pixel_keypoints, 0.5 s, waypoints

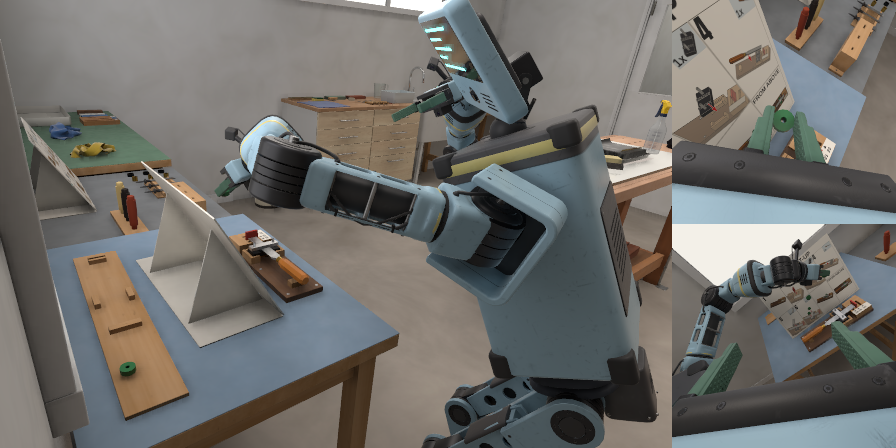R 181 -276 1063, -83 47 -31, -38 -5 93, 110. L -276 -86 1072, -68 43 59, 50 -30 81, 24. Base. Camera 567, 7 -92 -39

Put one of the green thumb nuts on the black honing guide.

R608305500 L442467539418497531412500550 B500500500
